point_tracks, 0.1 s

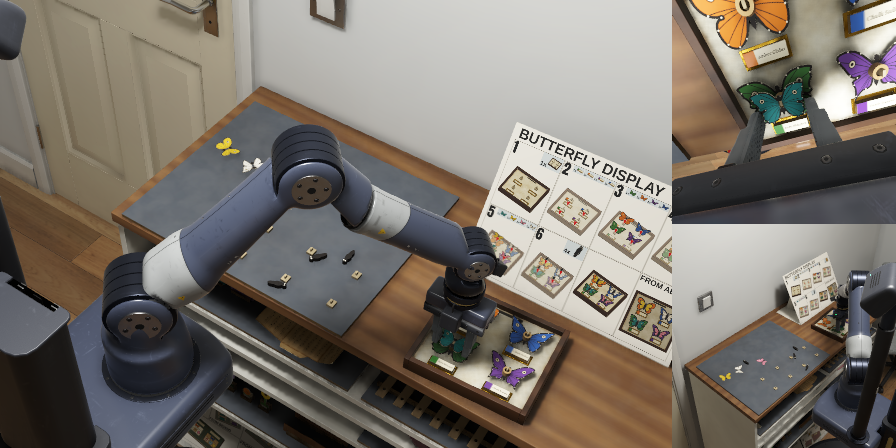R 203 207 1738, -6 71 70, 85 40 -34, 47. Base. Camera 1443, 3 -69 -72
0: (461.1, 296.0, 1.654)
1: (434.0, 332.8, 1.750)
2: (468.3, 349.8, 1.727)
base: (0.000, 0.000, 0.000)

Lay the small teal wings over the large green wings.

0: (460.6, 296.9, 1.656)
1: (434.3, 334.0, 1.751)
2: (467.3, 350.3, 1.729)
